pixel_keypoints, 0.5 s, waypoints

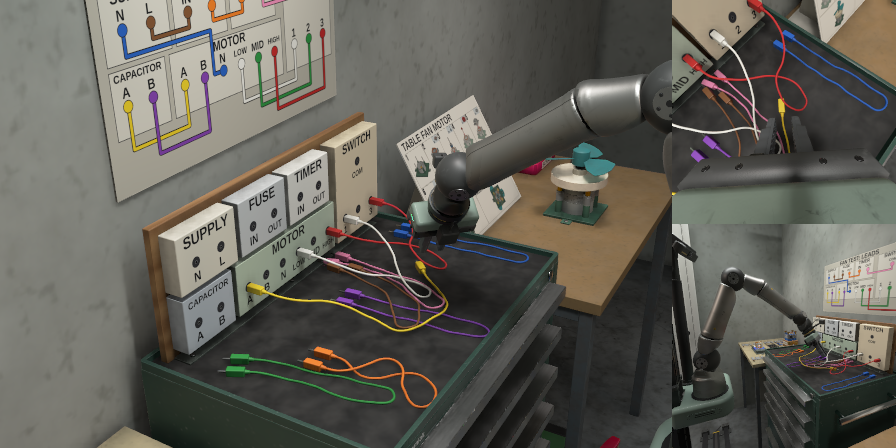R 175 37 1512, -10 50 86, 98 -12 18, 22. Camera 1732, -3 -90 -43

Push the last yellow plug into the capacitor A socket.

R601518531577566529599562528
